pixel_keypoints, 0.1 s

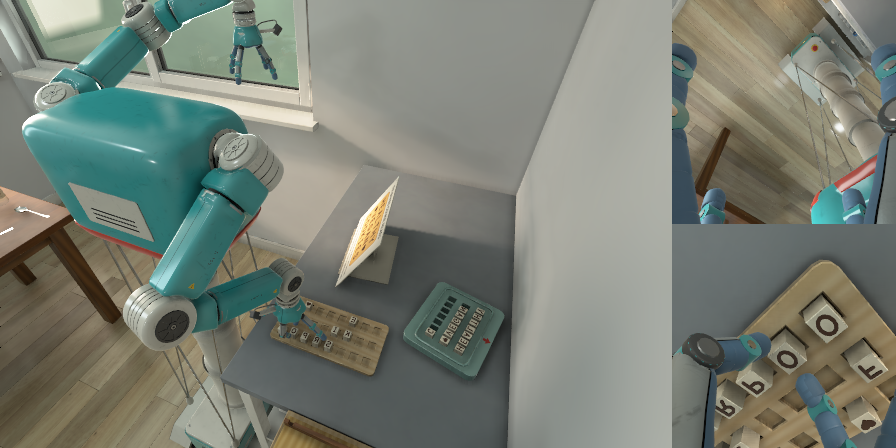R -122 287 969, 0 77 64, 38 -59 71, 28, tips 0 -21 123, 96 0 108, 0 21 123, -96 0 109. L -244 -444 1029, 1 76 65, 92 24 -30, 126, tips 0 73 123, 73 0 123, 0 -73 123, -73 0 123. Base. Camera 894, 0 -76 -65

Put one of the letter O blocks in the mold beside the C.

R452613502451665499460642505t500501500i500500500m500500500r501500500 L409205500 B500500500
